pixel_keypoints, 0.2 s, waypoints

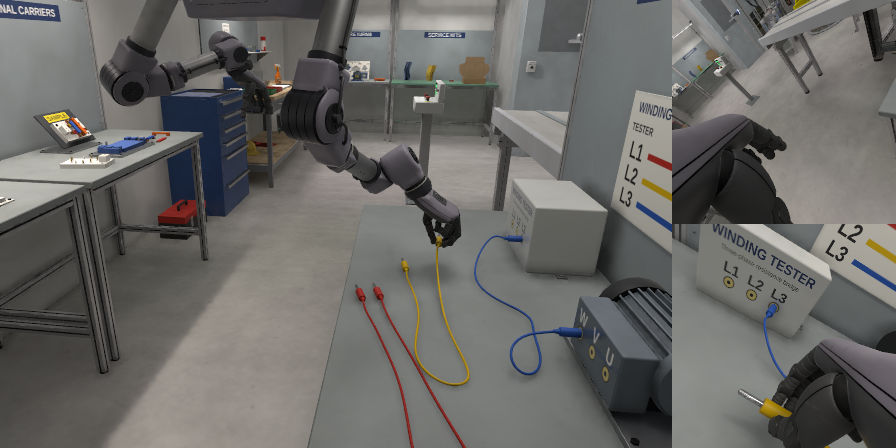R 252 39 1183, 0 88 47, 98 11 -19, 9, tips 15 35 124, 21 59 125, 5 59 125, -12 42 56, -28 40 51. L -250 -351 1520, -1 94 35, -55 29 -79, 96, tips 15 12 123, 26 -105 124, 5 -106 125, -16 -106 122, -40 -102 103. Base. Camera 1371, 1 -94 -35

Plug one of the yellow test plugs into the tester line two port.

R614448514605512517612515514t505536481i498479491m500482491r500501499l500500500 L418273500 B500500500
